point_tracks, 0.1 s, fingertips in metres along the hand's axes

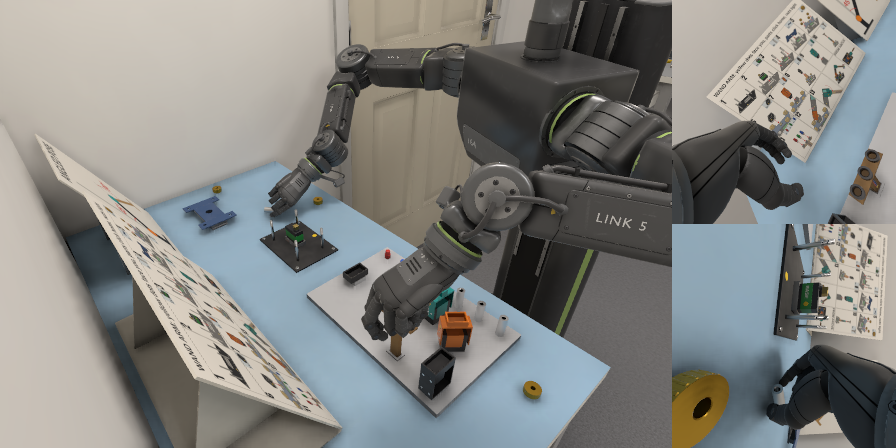R -148 -36 1029, -65 48 60, -30 56 -77, 14, tips 12 21 104, 12 59 106, 5 37 63, -8 34 55, -18 33 50. L 78 126 518, 4 82 57, 96 -20 21, 33, tips 13 -16 104, 20 -62 105, 6 -62 106, -8 -34 55, -18 -33 50. Base. Camera 557, -4 -82 -57
0: (304.8, 182.9, 0.957)
1: (278.7, 205.0, 1.042)
2: (273.0, 212.3, 1.016)
3 thumb: (0.012, 0.021, 0.104)
4 index: (0.012, 0.059, 0.106)
5 middle: (0.005, 0.037, 0.063)
6 ring: (-0.008, 0.034, 0.055)
7 little: (-0.018, 0.033, 0.050)
10: (401.6, 248.3, 0.449)
11: (416.0, 318.1, 0.523)
12: (377.2, 328.4, 0.512)
13 thumb: (0.013, -0.016, 0.104)
14 index: (0.020, -0.062, 0.105)
15 middle: (0.006, -0.062, 0.106)
16 ring: (-0.008, -0.034, 0.055)
17 little: (-0.018, -0.033, 0.050)
base: (0.000, 0.000, 0.000)

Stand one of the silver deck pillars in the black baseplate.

0: (304.7, 182.8, 0.958)
1: (278.0, 205.7, 1.039)
2: (273.6, 211.5, 1.019)
3 thumb: (0.012, 0.025, 0.104)
4 index: (0.012, 0.052, 0.106)
5 middle: (0.005, 0.037, 0.062)
6 ring: (-0.008, 0.034, 0.054)
7 little: (-0.018, 0.033, 0.049)
14 index: (0.019, -0.062, 0.106)
16 ring: (-0.008, -0.034, 0.056)
17 little: (-0.018, -0.033, 0.049)
